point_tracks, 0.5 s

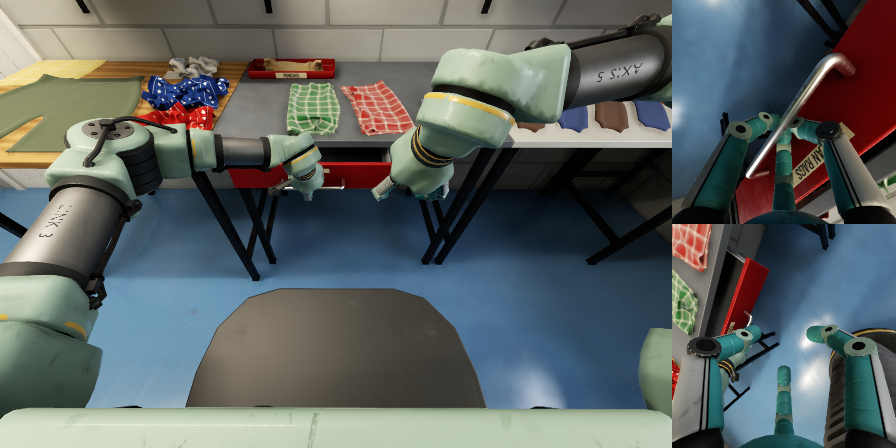R 123 -75 460, 0 14 99, -1 99 -14, 60, tips 0 -38 147, 32 19 147, -33 19 146. L -77 -108 737, 0 15 99, -86 -50 7, 0, tips 0 6 146, 6 -4 145, -4 -3 145. Base. Head 0 52. Camera 1205, 0 -62 -79
0: (424.6, 155.1, 0.341)
1: (401.0, 161.4, 0.465)
2: (402.4, 203.3, 0.454)
3: (0.000, -0.038, 0.147)
4: (0.032, 0.019, 0.147)
5: (-0.033, 0.019, 0.146)
10: (304.0, 172.3, 0.618)
11: (306.0, 184.7, 0.738)
12: (311.8, 188.0, 0.736)
13: (0.000, 0.006, 0.146)
14: (0.006, -0.004, 0.145)
15: (-0.004, -0.003, 0.145)
base: (0.000, 0.000, 0.000)
head: (0.002, 0.900)

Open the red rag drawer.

0: (424.9, 155.2, 0.341)
1: (401.2, 161.2, 0.465)
2: (402.6, 203.6, 0.454)
10: (303.7, 175.8, 0.605)
11: (302.0, 185.6, 0.726)
12: (315.6, 193.3, 0.723)
13: (0.000, -0.017, 0.130)
14: (-0.019, 0.011, 0.124)
15: (0.020, 0.012, 0.124)
